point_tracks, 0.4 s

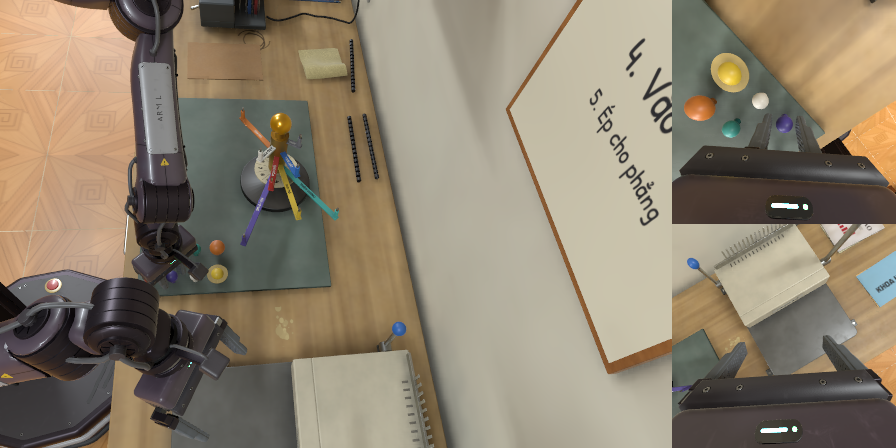R -159 224 664, 30 61 73, -32 79 -52, 110. L -332 105 990, -16 49 85, -64 61 -47, 33. Base. Camera 984, 16 -50 -85
0: (168.8, 351.2, 0.576)
1: (237.8, 343.9, 0.698)
2: (195.4, 436.8, 0.630)
10: (162.8, 248.3, 0.887)
11: (160.4, 283.7, 0.977)
12: (181.5, 266.4, 1.002)
base: (0.000, 0.000, 0.000)

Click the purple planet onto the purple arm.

0: (168.8, 351.1, 0.576)
1: (237.8, 343.9, 0.698)
2: (195.3, 436.8, 0.630)
10: (162.6, 247.8, 0.886)
11: (166.9, 277.9, 0.983)
12: (175.0, 271.3, 0.993)
